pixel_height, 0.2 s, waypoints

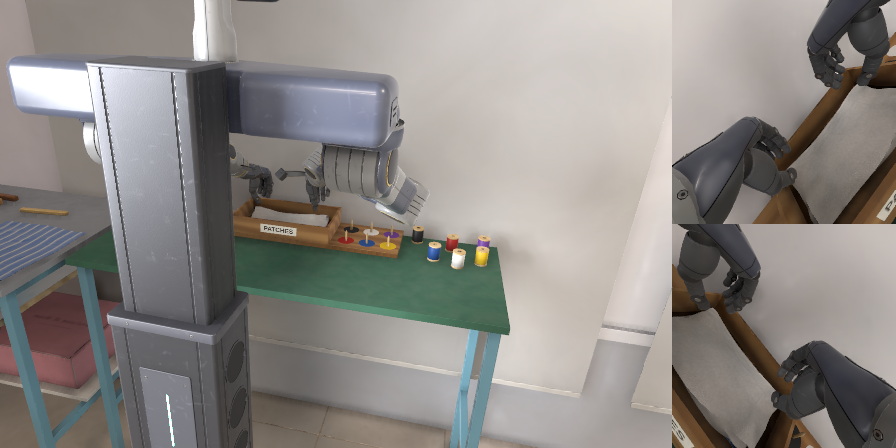R -45 533 1378, 7 96 28, -13 -27 96, 22, tips 15 29 124, 21 66 125, 4 66 126, -13 65 122, -27 68 110. L -208 534 1416, 7 96 27, -54 26 -80, 23, tips 15 -28 124, 21 -66 126, 4 -66 125, -12 -66 122, -28 -68 109. Base. Camera 631, 1 40 92, 100 -4 0

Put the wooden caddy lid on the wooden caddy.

R315199112497500500513t500490501i500509501m500509500r500508500l500509500 L257192112498500501511t500508500i500492500m500492500r500492500l500492500 B500500500
